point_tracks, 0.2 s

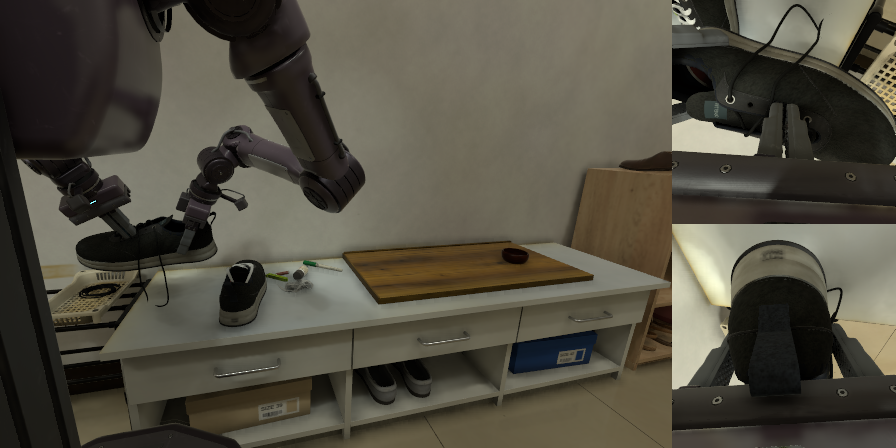R -370 37 787, -48 81 34, 24 49 -84, 81. L -467 15 716, 19 67 72, -87 45 -20, 3. Base. Camera 808, 2 -97 -25
0: (201.4, 197.1, 0.746)
1: (187.9, 227.5, 0.829)
2: (181.5, 249.4, 0.744)
10: (86.9, 189.9, 0.630)
11: (121.6, 232.2, 0.714)
12: (131.7, 227.6, 0.718)
base: (0.000, 0.000, 0.000)

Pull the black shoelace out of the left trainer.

0: (202.1, 196.8, 0.746)
1: (187.6, 227.9, 0.824)
2: (181.8, 247.6, 0.747)
10: (86.4, 188.6, 0.631)
11: (120.7, 231.4, 0.714)
12: (131.4, 226.5, 0.719)
